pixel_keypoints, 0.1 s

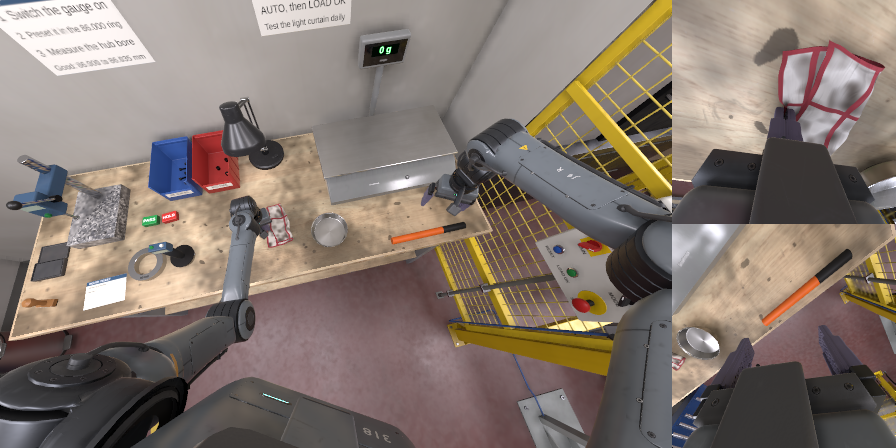R 329 -60 704, 0 36 93, 96 26 -10, 94. L -297 16 948, 6 34 94, 92 -39 9, 4. Base. Camera 902, 0 -36 -93

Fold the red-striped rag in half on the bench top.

R623440500 L418488501434502501426507500 B500500500
